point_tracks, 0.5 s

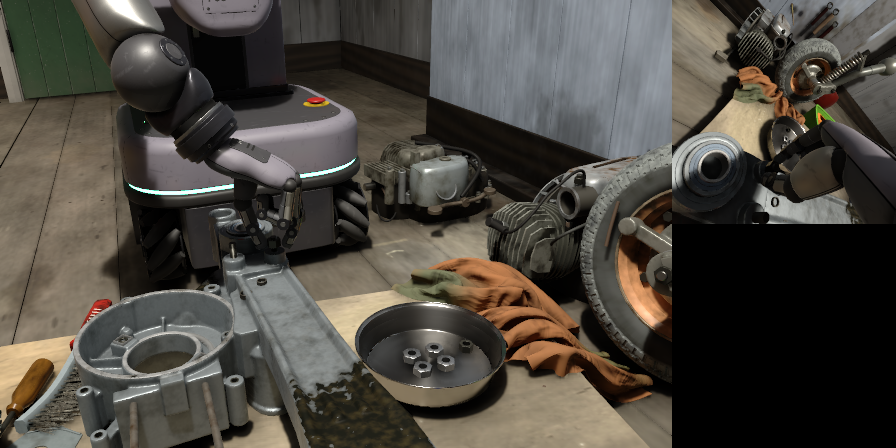R -65 15 621, 4 92 39, 100 -4 -2, 7, tips 13 26 105, 13 53 106, 6 38 54, -9 36 48. Camera 465, -4 -92 -39
0: (262.6, 124.5, 0.575)
1: (260.1, 237.5, 0.622)
2: (285.7, 236.5, 0.621)
3: (0.013, 0.026, 0.105)
4: (0.013, 0.053, 0.106)
5: (0.006, 0.038, 0.054)
6: (-0.009, 0.036, 0.048)

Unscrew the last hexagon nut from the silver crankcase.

0: (262.0, 123.6, 0.575)
1: (269.1, 230.4, 0.636)
2: (274.2, 241.4, 0.609)
3: (0.014, 0.024, 0.105)
4: (0.013, 0.055, 0.106)
5: (0.006, 0.037, 0.057)
6: (-0.009, 0.035, 0.052)
